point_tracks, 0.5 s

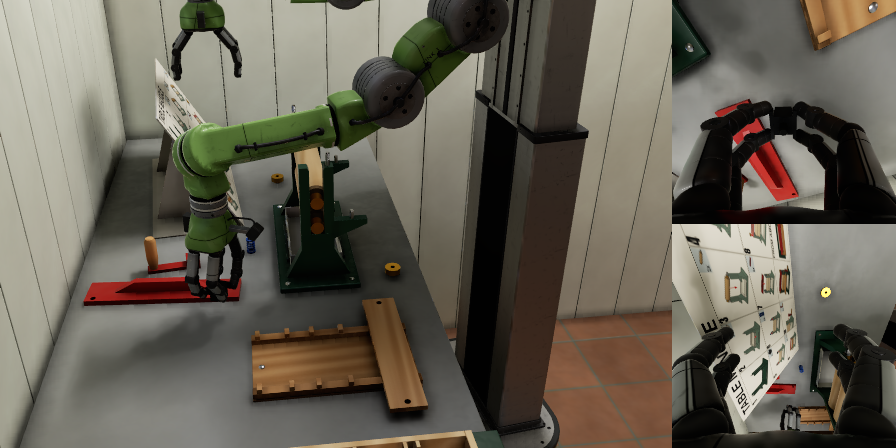R -277 -333 1564, 1 87 49, 99 -7 9, 112, tips 18 -64 147, 18 64 147, -18 64 147, -18 -64 147. L -203 108 1241, 1 87 49, -33 46 -82, 24, tips 19 18 146, 18 -21 146, -18 -20 146, -18 20 146. Base. Camera 763, -1 -87 -49
0: (201.0, 13.0, 1.506)
1: (175.9, 70.7, 1.558)
2: (237.5, 67.8, 1.571)
3: (0.018, -0.064, 0.147)
4: (0.018, 0.064, 0.147)
5: (-0.018, 0.064, 0.147)
6: (-0.018, -0.064, 0.147)
10: (210.3, 224.9, 1.183)
11: (210.7, 292.8, 1.223)
12: (222.5, 279.3, 1.259)
13: (0.019, 0.018, 0.146)
14: (0.018, -0.021, 0.146)
15: (-0.018, -0.020, 0.146)
16: (-0.018, 0.020, 0.146)
base: (0.000, 0.000, 0.000)

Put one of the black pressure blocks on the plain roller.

0: (201.7, 12.7, 1.506)
1: (176.3, 70.4, 1.558)
2: (238.0, 67.6, 1.571)
5: (-0.018, 0.063, 0.147)
10: (231.2, 147.7, 1.150)
11: (234.8, 218.2, 1.196)
12: (239.7, 210.1, 1.220)
13: (0.019, 0.004, 0.140)
14: (0.018, 0.001, 0.137)
15: (-0.018, 0.003, 0.137)
16: (-0.018, -0.002, 0.137)
